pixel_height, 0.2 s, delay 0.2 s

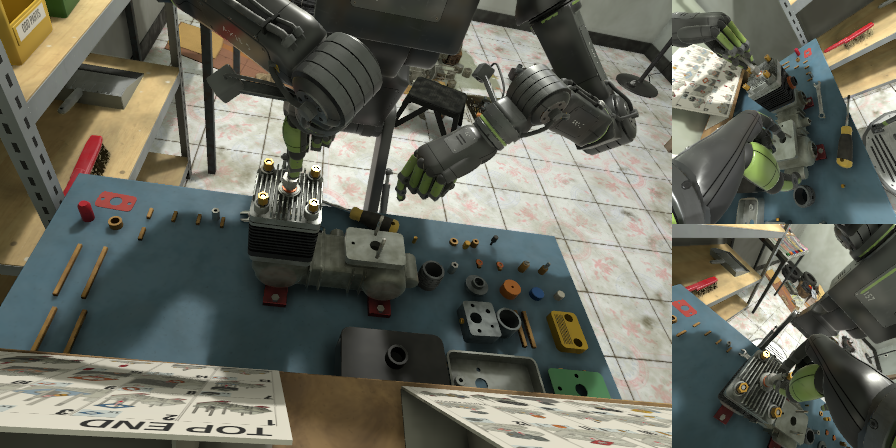R 14 407 463, 0 100 0, -10 0 100, 1, tips 15 35 125, 16 58 127, 6 43 74, -10 40 66, -22 39 60. L 234 480 518, 0 100 0, 95 0 30, 39, tips 15 -10 124, 15 -84 125, 7 -43 74, -10 -40 66, -21 -39 60. Base. Camera 662, 13 74 66, 98 -18 0

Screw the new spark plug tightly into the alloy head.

R293163254500513500500t503524490i504476488m500500498r500500498l501501498 L421191182t500501501i500500500m500500499r500500499l500500500 B500500500
